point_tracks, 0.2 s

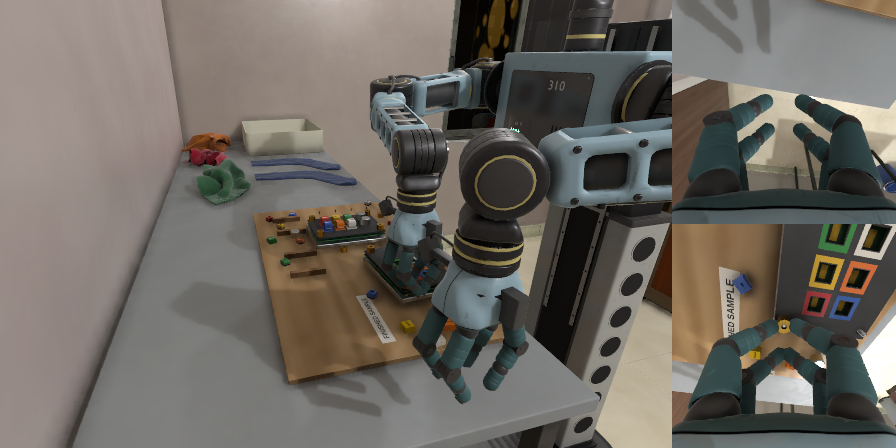R 129 100 656, 3 94 35, 87 -20 45, 8, tips 18 -12 130, 19 12 130, -19 5 130, -19 -5 130. L 139 159 420, 0 92 39, 91 -16 39, 22, tips 19 19 131, 19 -19 131, -19 -19 131, -19 19 131. Base. Camera 403, 0 -92 -39
0: (414.6, 214.9, 0.614)
1: (405.2, 284.7, 0.650)
2: (418.3, 280.3, 0.663)
3: (0.018, -0.012, 0.130)
4: (0.019, 0.012, 0.130)
5: (-0.019, 0.005, 0.130)
6: (-0.019, -0.005, 0.130)
10: (481.1, 273.9, 0.373)
11: (479.3, 365.3, 0.428)
12: (449.0, 377.3, 0.412)
13: (0.019, 0.019, 0.131)
14: (0.019, -0.019, 0.131)
15: (-0.019, -0.019, 0.131)
16: (-0.019, 0.019, 0.131)
base: (0.000, 0.000, 0.000)

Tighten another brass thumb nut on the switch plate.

0: (413.1, 214.2, 0.613)
1: (404.2, 283.0, 0.652)
2: (415.2, 281.2, 0.657)
3: (0.019, 0.011, 0.116)
4: (0.018, -0.023, 0.106)
5: (-0.019, -0.027, 0.105)
6: (-0.019, 0.028, 0.105)
10: (481.8, 273.6, 0.373)
11: (479.8, 365.1, 0.428)
12: (449.6, 377.1, 0.412)
16: (-0.019, 0.018, 0.131)
